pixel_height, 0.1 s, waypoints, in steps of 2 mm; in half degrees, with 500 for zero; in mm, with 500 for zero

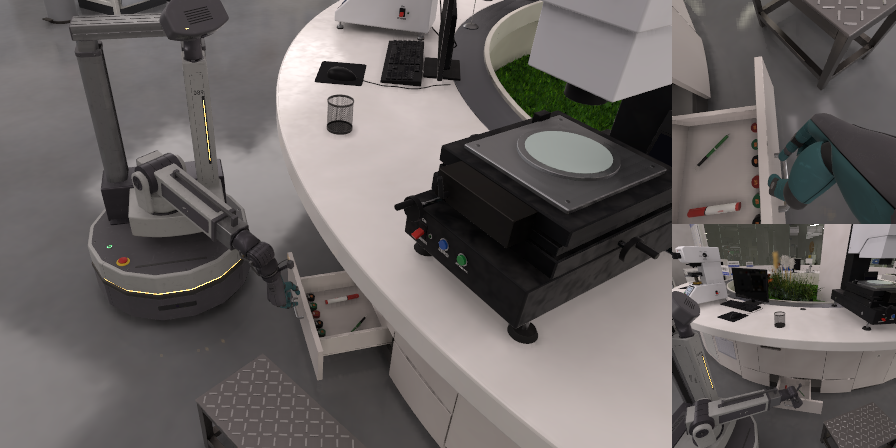R -89 1390 1408, 57 67 48, -14 65 -74, 8, tips 15 26 121, 16 63 122, 6 36 85, -8 31 77, -18 32 69. Camera 1632, 2 60 80, 100 -4 0

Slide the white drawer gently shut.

R285305097540550502503t500500501i499506501m500501503r500500501l500501502
